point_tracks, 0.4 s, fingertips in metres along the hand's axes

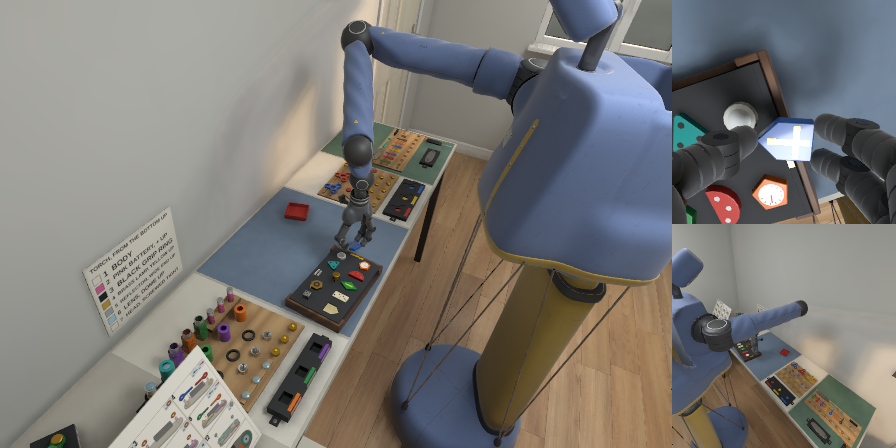R 58 65 1501, -8 77 63, 79 -35 51, 42, tips 0 -32 176, 15 32 178, -15 33 178. Base. Camera 1901, 7 -77 -63
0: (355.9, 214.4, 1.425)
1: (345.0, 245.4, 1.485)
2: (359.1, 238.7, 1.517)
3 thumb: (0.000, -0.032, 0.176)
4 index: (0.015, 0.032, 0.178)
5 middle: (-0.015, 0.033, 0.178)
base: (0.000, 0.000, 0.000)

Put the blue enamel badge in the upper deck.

0: (352.3, 222.3, 1.374)
1: (346.6, 255.3, 1.431)
2: (350.2, 246.0, 1.467)
3 thumb: (0.000, -0.028, 0.175)
4 index: (0.015, 0.030, 0.177)
5 middle: (-0.015, 0.030, 0.177)
